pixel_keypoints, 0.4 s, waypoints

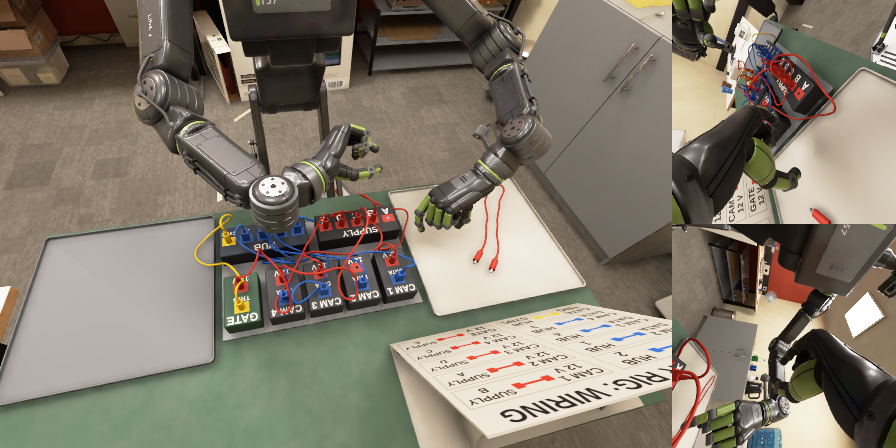R 69 -119 573, 90 2 44, -12 -95 29, 13, tips 15 27 124, 15 67 125, 6 43 74, -10 41 66, -22 39 59. L 221 6 668, -1 78 62, 99 -9 12, 44, tips 15 -6 120, 15 -87 121, 6 -44 74, -10 -41 66, -21 -39 59. Base. Camera 625, 5 -56 -82

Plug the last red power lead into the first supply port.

R476389500537411501535391498t500500500i500500500m500500500r500500500l500500500 L625422554618505513590492537t500500500i500500500m500500500r500500500l500500500 B500502500
